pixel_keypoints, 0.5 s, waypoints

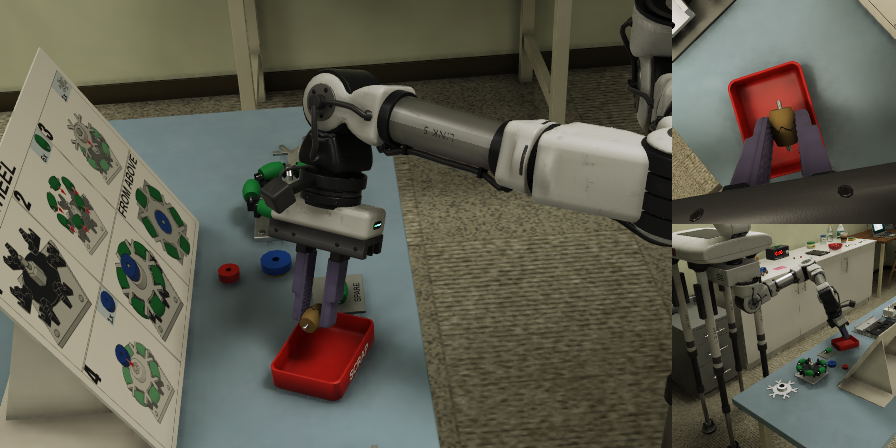R -22 92 1183, -13 97 21, -89 -21 41, 21. Base. Camera 810, -6 -82 -57

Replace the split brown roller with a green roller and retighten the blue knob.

R493480499487649501470642493 B500500500
